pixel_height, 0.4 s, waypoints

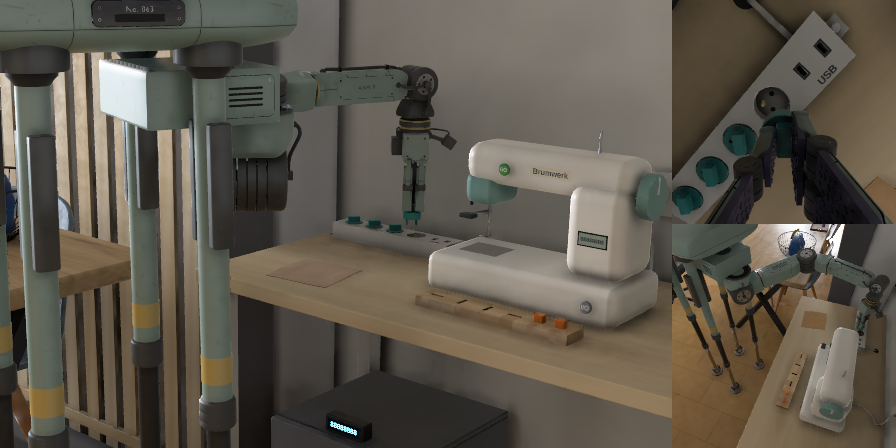R 165 480 2183, 0 100 -1, 2 -1 -100, 11. Base. Camera 589, 0 24 97, 100 -1 0

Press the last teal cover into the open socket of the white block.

R416208091501493501489 B499500500
